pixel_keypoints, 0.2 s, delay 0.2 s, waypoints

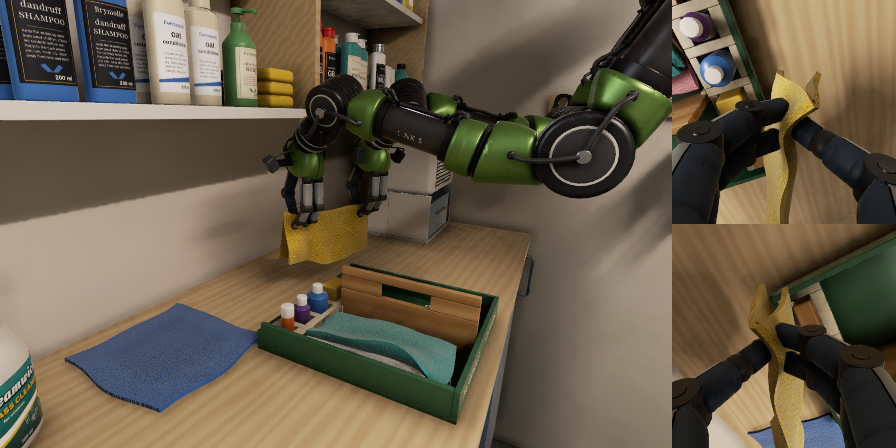R 59 -32 855, -12 92 37, 61 36 -71, 1, tips 0 -16 145, 12 1 146, -12 4 146. L -70 -8 756, -12 92 37, -61 -36 71, 1, tips 0 12 144, 12 -5 146, -12 -7 144. Base. Camera 386, 2 -96 -27

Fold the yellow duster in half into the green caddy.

R555393483546477474550480476t500512495i500492496m500491496 L479395517474487507477491509t500491496i500509495m500504498 B500500500
